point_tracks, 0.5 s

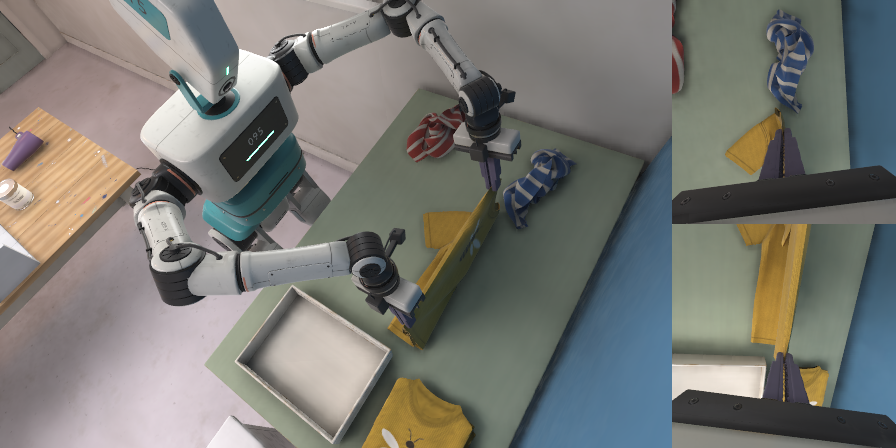R 150 201 840, 39 58 71, 71 30 -63, 4. L 378 -97 958, 39 58 72, 72 30 -63, 3. Base. Camera 1004, -20 -49 -85
0: (389.5, 292.3, 0.754)
1: (401.4, 315.8, 0.847)
2: (410.8, 320.9, 0.832)
10: (486.3, 147.1, 0.872)
11: (496.9, 184.0, 0.951)
12: (487.4, 181.7, 0.965)
base: (0.000, 0.000, 0.000)

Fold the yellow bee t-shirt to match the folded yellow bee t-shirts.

0: (370.6, 285.2, 0.799)
1: (387.8, 310.5, 0.886)
2: (396.7, 315.1, 0.869)
10: (465.2, 148.4, 0.917)
11: (480.8, 184.0, 0.988)
12: (472.5, 182.4, 1.003)
